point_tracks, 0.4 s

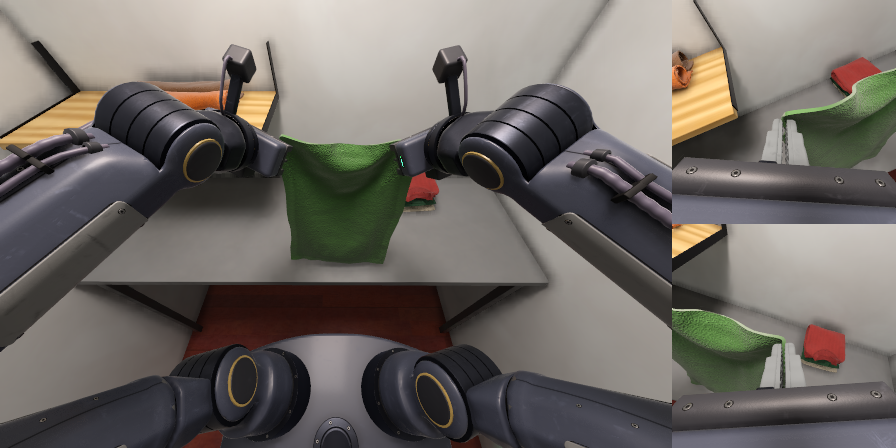R 127 -140 405, -14 -31 94, 92 -40 0, 3. L -108 -142 406, 18 -30 94, 88 47 -2, 4. Base. Head 0 52. Camera 1468, 0 -61 -79
0: (444.9, 144.1, 0.293)
1: (399.4, 147.9, 0.405)
2: (410.9, 142.9, 0.405)
10: (236.0, 142.1, 0.294)
11: (281.0, 147.4, 0.406)
12: (269.5, 141.4, 0.406)
base: (0.000, 0.000, 0.000)
head: (0.000, 0.908)

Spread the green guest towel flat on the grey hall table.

0: (444.1, 143.7, 0.294)
1: (399.6, 147.3, 0.406)
2: (409.7, 142.9, 0.406)
10: (236.0, 142.1, 0.294)
11: (281.6, 147.8, 0.406)
12: (268.8, 141.0, 0.406)
head: (0.002, 0.906)
